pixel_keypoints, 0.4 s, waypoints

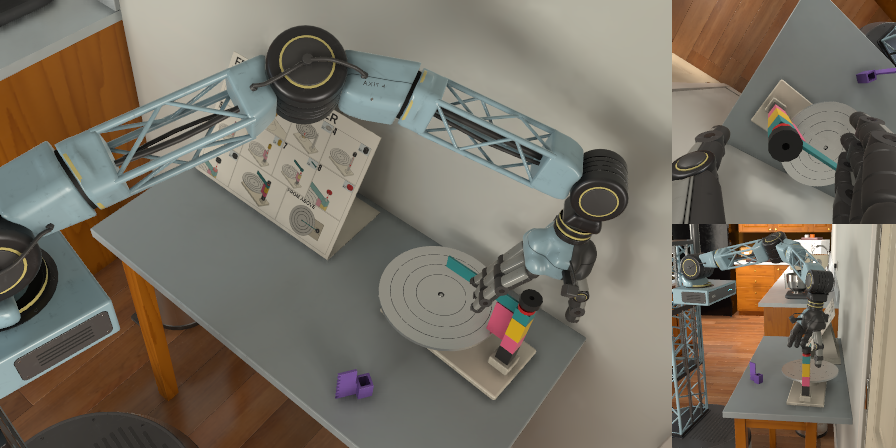R 339 135 1237, -18 70 69, -97 -22 -4, 146, tips 0 -83 179, 30 91 178, 0 86 179, -30 90 180. Base. Camera 2026, 6 -65 -76

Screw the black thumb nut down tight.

R717545498738627500643599498t500495498i500496500m500501499r500497498 B499500500
